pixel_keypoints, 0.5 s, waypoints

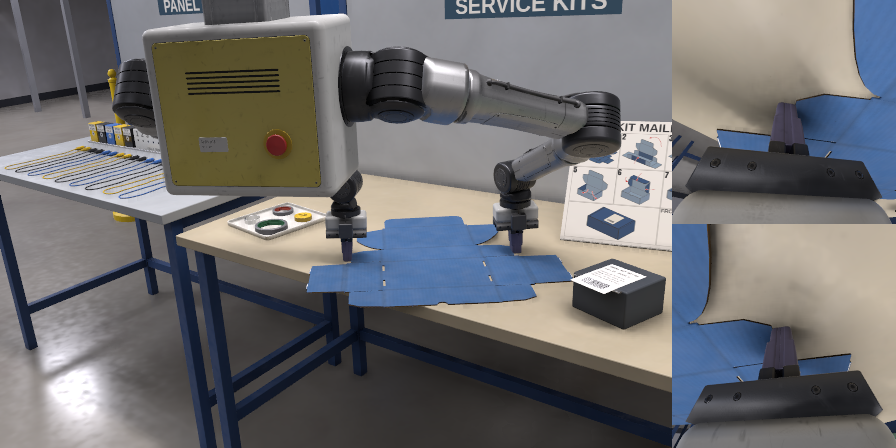R 423 52 1578, 10 94 33, 99 -8 -8, 0. L 28 72 1603, 4 94 33, 100 -2 -6, 0. Base. Camera 1416, -7 -94 -33

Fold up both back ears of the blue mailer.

R676465483670539486681539481 L516455551522523548514523552
